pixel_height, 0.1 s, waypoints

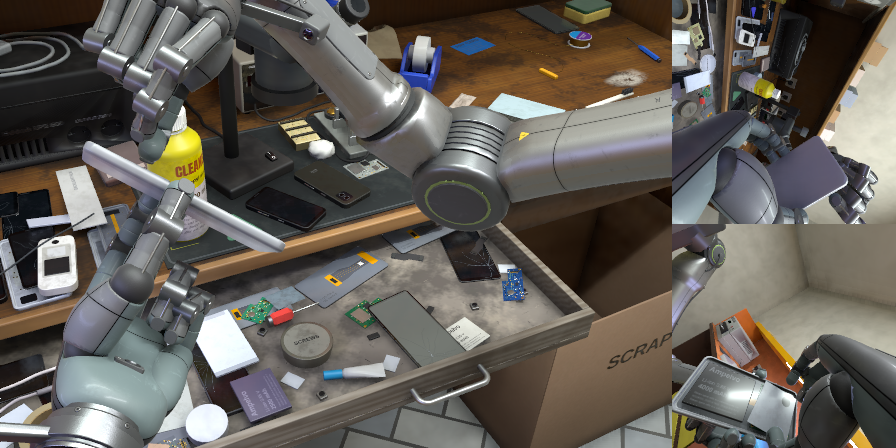R -130 284 465, -36 63 -69, 17 -68 -72, 37, tips 18 18 136, 18 93 137, 7 52 88, -12 48 79, -25 46 71. L -114 320 443, 40 -62 67, 31 -60 -74, 67, tips 18 -14 148, 28 -99 149, 7 -99 149, -12 -51 67, -26 -50 61. Camera 749, 1 60 80, 100 -2 0

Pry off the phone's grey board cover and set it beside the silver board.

R137161456500500498499t500500500i500500500m500500500r500500500l500500500 L166204430500500500485t504456489i498523496m499524494r501500500l500500500
